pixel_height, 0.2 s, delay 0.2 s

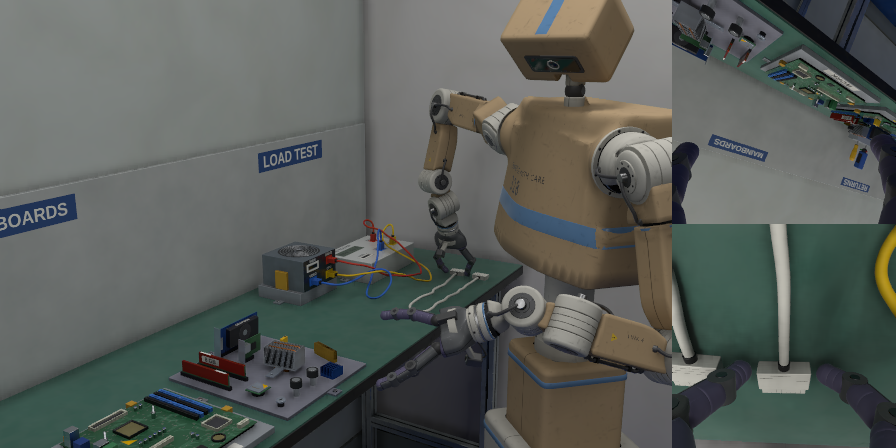R 335 672 2049, 22 91 34, -85 0 53, 49, tips 0 -33 146, 0 33 147. L 73 501 1127, -90 35 26, -10 42 -90, 126, tips 0 75 146, 0 -74 147. Base. Camera 689, -1 25 97, 100 2 0

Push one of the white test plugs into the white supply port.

R456269016500496500484t500509500i500492500 L386346188500500500500 B500500500
